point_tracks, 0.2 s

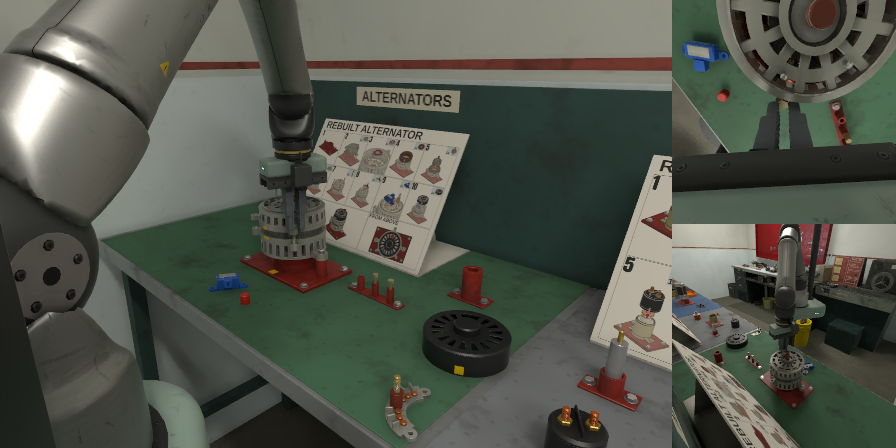R -75 -3 866, 0 95 32, 89 -15 44, 9. Base. Camera 404, -1 -95 -32
0: (292.0, 156.3, 0.827)
1: (286.7, 222.7, 0.860)
2: (301.4, 220.3, 0.873)
base: (0.000, 0.000, 0.000)

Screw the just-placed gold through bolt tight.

0: (289.6, 156.4, 0.827)
1: (284.4, 221.6, 0.866)
2: (299.6, 221.5, 0.866)
